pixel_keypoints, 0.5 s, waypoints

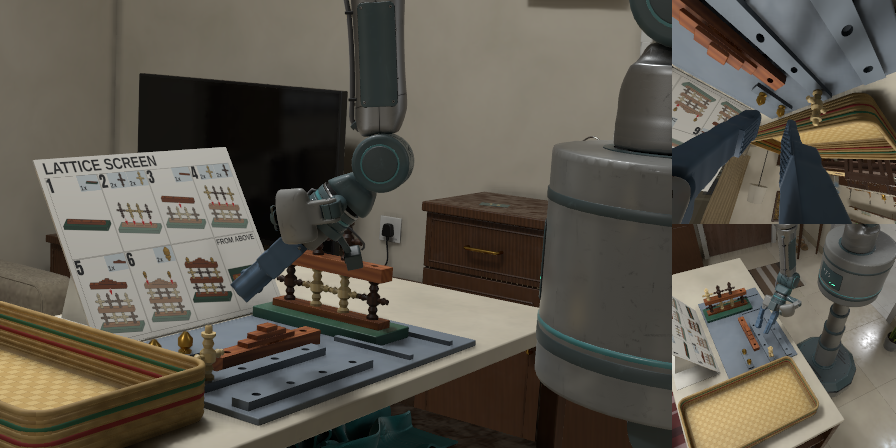R -120 84 1475, -73 66 20, -13 15 -98, 30. Base. Camera 1329, 5 -98 -17

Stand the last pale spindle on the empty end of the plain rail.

R453542478383629463385643461 B500500500
